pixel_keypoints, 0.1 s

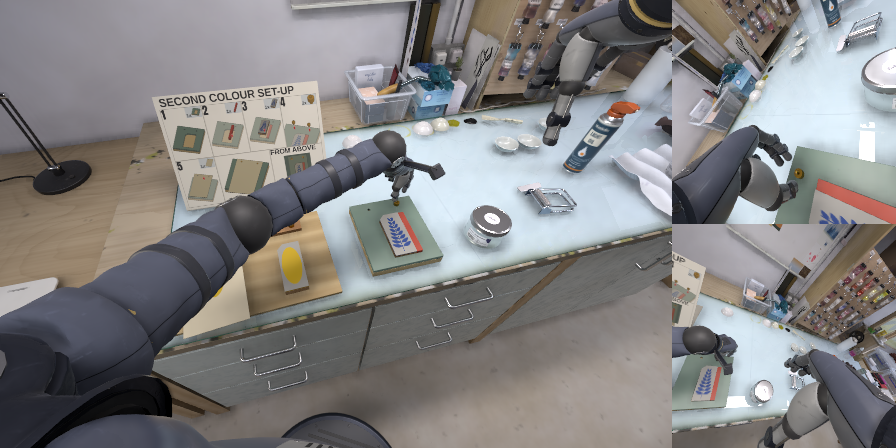R 272 -149 377, 0 64 77, 26 -75 61, 96, tips 15 -12 123, 21 106 124, 4 106 125, -13 107 122, -28 104 102. L 167 -85 768, 0 64 77, -51 66 -55, 27, tips 15 -26 124, 24 -68 125, 6 -68 125, -10 -40 66, -22 -39 59. Base. Camera 619, 0 -64 -77

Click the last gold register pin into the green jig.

R772160501 L561394485550456490557443484t500500500i500500500m500500500r500500500l500500500 B500500500
